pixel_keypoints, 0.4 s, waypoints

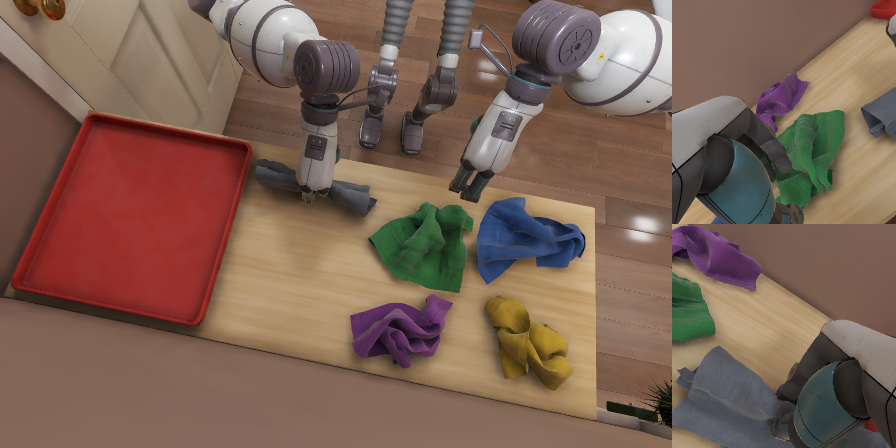R -32 -75 774, -4 29 96, -26 92 -29, 0, tips 21 44 153, 29 63 155, 6 60 154. L 240 -98 697, -3 29 96, 32 -90 28, 38, tips 21 -29 153, 30 -87 155, 6 -87 155. Base. Camera 765, 3 -29 -96

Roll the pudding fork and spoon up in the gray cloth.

R483406497t503520493i500485494m500495498 L653373500t500500500i500500500m500500500
